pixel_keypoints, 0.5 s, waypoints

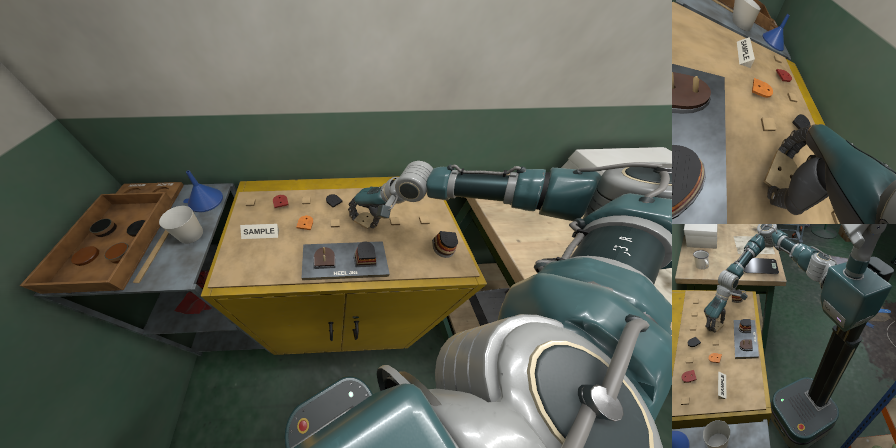R 87 -12 690, 0 63 77, -80 -46 38, 46, tips 15 17 124, 24 78 125, 6 78 125, -10 40 62, -21 40 56. Base. Head -27 51. Camera 562, 0 -63 -78

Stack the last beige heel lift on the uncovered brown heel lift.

R528430400532486419516476409t502529493i499483497m499484496r500501496l500500497 B500500500
